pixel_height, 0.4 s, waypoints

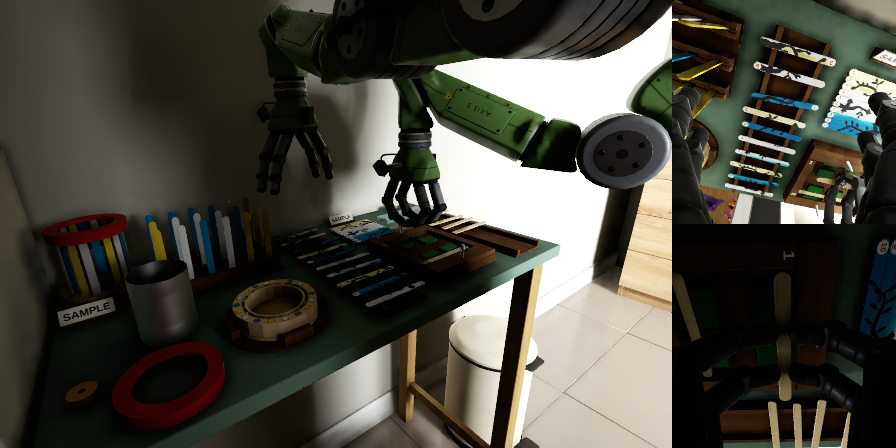R 140 228 638, 0 100 0, -55 0 84, 6, tips 18 -10 130, 18 11 131, -18 11 131, -18 -11 131. L -81 133 666, 0 100 0, 63 0 78, 126, tips 18 74 147, 18 -74 147, -18 -74 147, -18 74 147. Base. Camera 280, -1 33 95, 100 4 0

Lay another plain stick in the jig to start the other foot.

R411236026500499500494t500502499i500495498m500495497r500505497 L296178147 B500500500
